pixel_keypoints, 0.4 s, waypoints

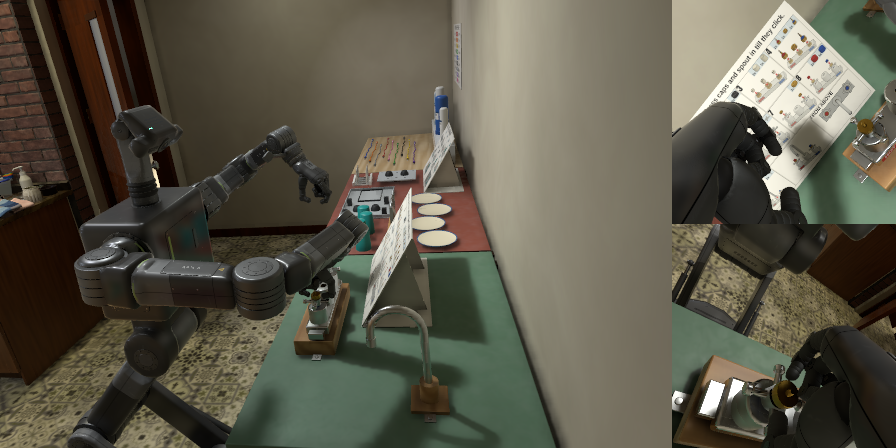R -50 193 1209, 10 92 37, -93 -5 37, 19, tips 17 23 107, 17 70 108, 6 43 74, -10 40 66, -22 39 59. L -60 -60 1421, 11 93 36, -87 -9 49, 19, tips 17 -23 107, 17 -71 108, 7 -43 74, -10 -40 66, -21 -39 60. Base. Camera 747, -11 -92 -36

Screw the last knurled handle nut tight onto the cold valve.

R473547501485606510474612488t501505500i501495500m500500500r500500499l500500500 L474412500475469498484470501t500500500i500500500m500500499r500500499l500500500 B500500500
